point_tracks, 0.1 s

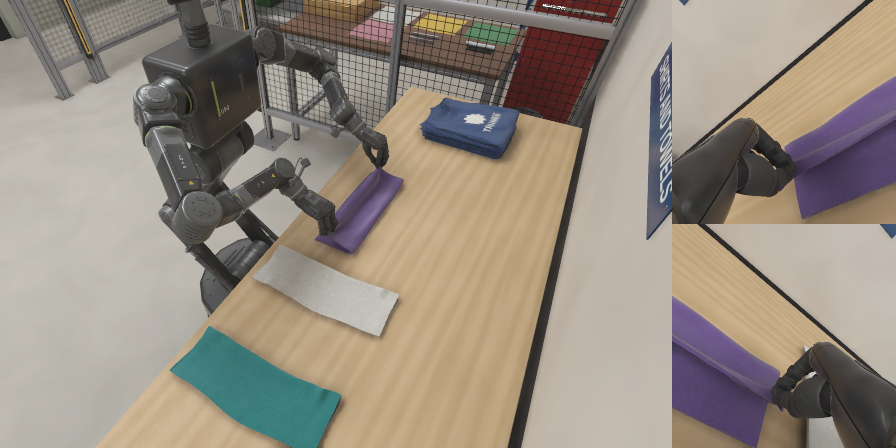R -22 10 1231, 23 76 61, 85 16 -51, 0, tips 16 42 125, 21 48 125, 8 51 125, -12 47 121, -27 49 109. L 149 -212 1445, 23 76 61, -85 -15 50, 0, tips 14 -43 124, 21 -48 125, 4 -56 128, -12 -47 121, -27 -49 110. Base. Camera 1761, 0 -69 -72
0: (317.8, 194.7, 1.158)
1: (325.0, 225.9, 1.236)
2: (330.5, 226.9, 1.226)
3: (0.016, 0.042, 0.125)
4: (0.021, 0.048, 0.125)
5: (0.008, 0.051, 0.125)
6: (-0.012, 0.047, 0.121)
7: (-0.027, 0.049, 0.109)
10: (370.9, 133.4, 1.372)
11: (374.3, 163.3, 1.450)
12: (379.3, 163.7, 1.440)
13: (0.014, -0.043, 0.124)
14: (0.021, -0.048, 0.125)
15: (0.004, -0.056, 0.128)
16: (-0.012, -0.047, 0.121)
17: (-0.027, -0.049, 0.110)
base: (0.000, 0.000, 0.000)

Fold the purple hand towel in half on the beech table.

0: (317.1, 195.2, 1.163)
1: (322.7, 225.7, 1.244)
2: (328.2, 227.0, 1.234)
3: (0.021, 0.087, 0.097)
4: (0.018, 0.024, 0.112)
5: (0.005, 0.039, 0.118)
10: (371.2, 134.5, 1.376)
11: (372.9, 163.8, 1.457)
12: (378.0, 164.5, 1.448)
13: (0.021, -0.084, 0.098)
14: (0.018, -0.025, 0.112)
15: (0.005, -0.036, 0.118)
17: (-0.028, -0.050, 0.109)
